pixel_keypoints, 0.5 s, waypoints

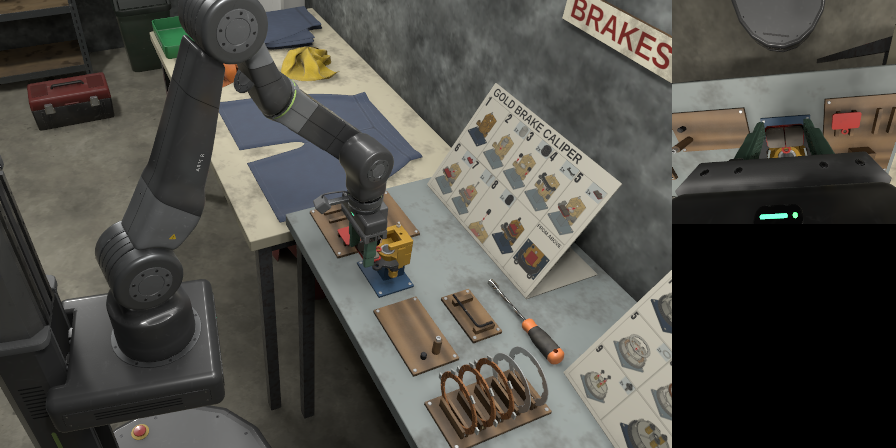R 52 55 1265, -2 75 66, -40 -61 68, 55. Base. Camera 970, 2 -75 -66

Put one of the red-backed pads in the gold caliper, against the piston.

R536468506540550509527520503 B500500500
